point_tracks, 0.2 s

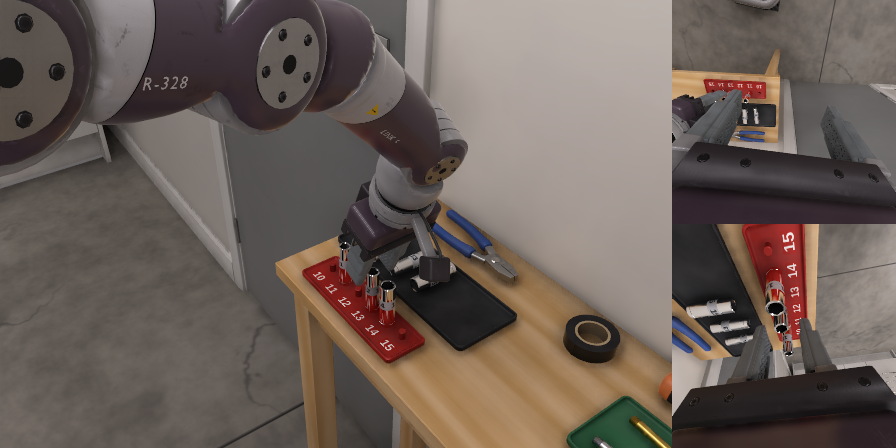R 44 48 810, -18 56 81, -83 35 -43, 36. L -147 -175 751, 3 80 60, -43 -53 73, 94. Camera 607, -3 -80 -60
0: (395.9, 205.5, 0.713)
1: (389.6, 254.1, 0.822)
2: (352.0, 271.7, 0.798)
10: (187.3, -42.9, 0.679)
11: (190.6, 50.8, 0.792)
12: (219.9, 87.0, 0.709)

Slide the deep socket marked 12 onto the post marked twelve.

0: (396.7, 219.4, 0.725)
1: (390.5, 265.2, 0.834)
2: (353.5, 282.9, 0.811)
10: (187.9, -42.7, 0.680)
11: (191.2, 50.8, 0.793)
12: (220.6, 87.1, 0.709)
